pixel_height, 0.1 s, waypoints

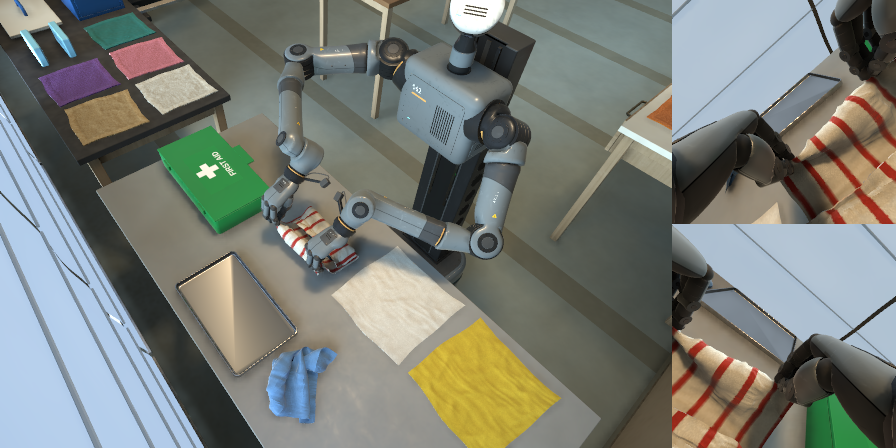R -145 1004 776, -11 99 -11, -76 -15 -64, 0, tips 16 49 120, 24 55 124, 6 54 125, -13 49 121. L -29 1023 642, -12 99 -7, 82 13 56, 0, tips 16 -38 124, 24 -51 125, 6 -50 124, -13 -48 121. Base. Camera 1106, 2 80 60, 100 -3 0

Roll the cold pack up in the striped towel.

R285210115502500499501t504521488i499484493m500491496r500500500 L324253096501500499501t505467484i498521490m500508496r499499500 B500500500
